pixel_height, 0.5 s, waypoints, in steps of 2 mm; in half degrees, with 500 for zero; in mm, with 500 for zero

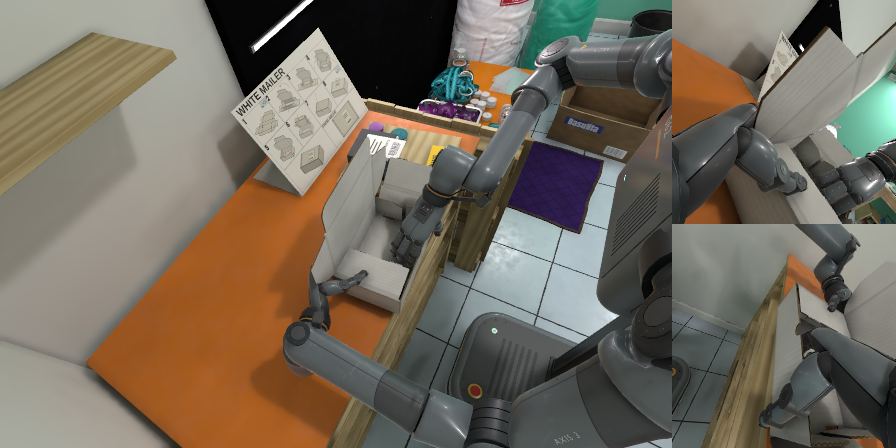R 105 758 447, 4 100 5, -75 7 -65, 96, tips 18 -7 123, 29 106 123, 6 107 125, -18 107 121. L -71 699 382, 79 16 59, 60 0 -80, 70, tips 21 -4 124, 28 -96 126, 6 -84 124, -16 -86 121. Camera 1641, -12 81 57, 99 14 0

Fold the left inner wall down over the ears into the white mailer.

R424231471501500497500t499497499i500500500m500498501r500501499 L348262469501501499484t496496500i500500500m500502500r500500500
